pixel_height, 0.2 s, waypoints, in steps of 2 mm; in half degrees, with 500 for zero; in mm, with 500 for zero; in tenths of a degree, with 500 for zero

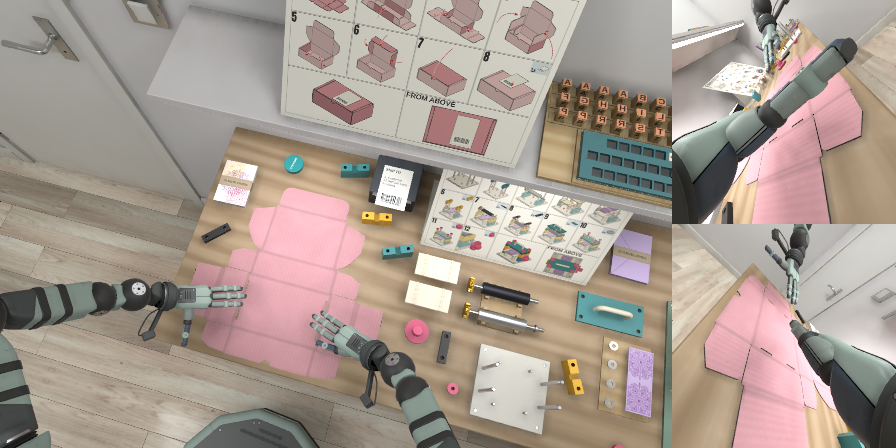R -4 1160 137, -17 98 12, -78 -21 59, 26, tips 47 87 63, 22 122 81, 4 129 86, -14 119 85. L -319 1177 229, 21 98 3, -97 21 -11, 81, tips 103 -4 28, 23 -121 81, 4 -129 85, -15 -121 82. Base. Camera 1980, -1 94 35, 100 1 0

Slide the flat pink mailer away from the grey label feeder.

R341344394500500500499t500501500i500501499m500500500r500502497 L214308388t500500500i500500500m499500500r500501501 B500500500
